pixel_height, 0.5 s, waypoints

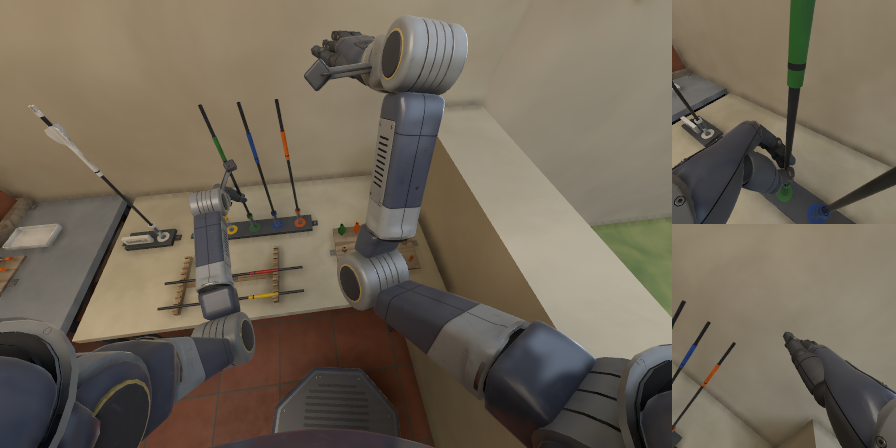R 14 239 479, -14 88 45, -27 -47 84, 27, tips 55 104 74, 26 139 102, 5 153 102, -18 145 97, -40 123 85. L -306 609 548, 36 81 46, 84 -6 -55, 1, tips 15 -38 124, 24 -52 126, 6 -55 125, -10 -41 59, -20 -38 54. Base. Camera 790, 0 81 59, 100 0 0

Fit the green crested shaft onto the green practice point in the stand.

R347094549500500500501i501504495m500500500r500500500l500500500 L240197181500500500508t500505500i500495500m500495500r500500500l500500500 B500500500
